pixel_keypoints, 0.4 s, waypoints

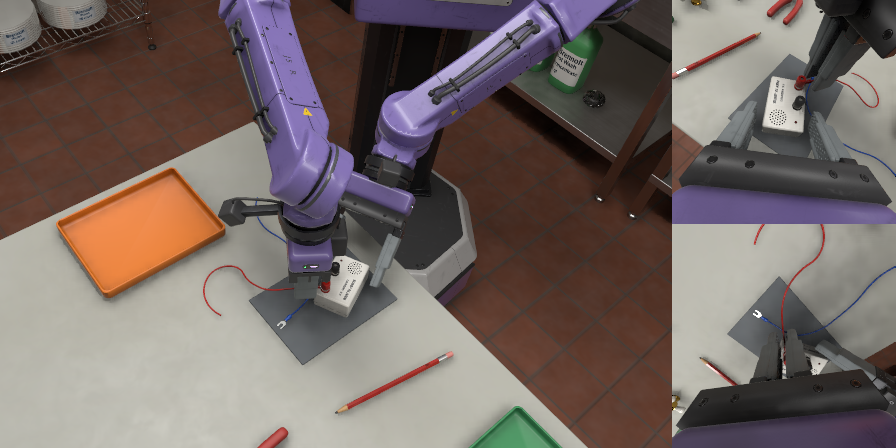R -40 77 847, -7 62 78, -10 -78 62, 12. L 19 59 893, -37 93 1, -91 -37 20, 70. Camera 758, 7 -63 -78

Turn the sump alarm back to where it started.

R471498494 L549427500487529500547566500
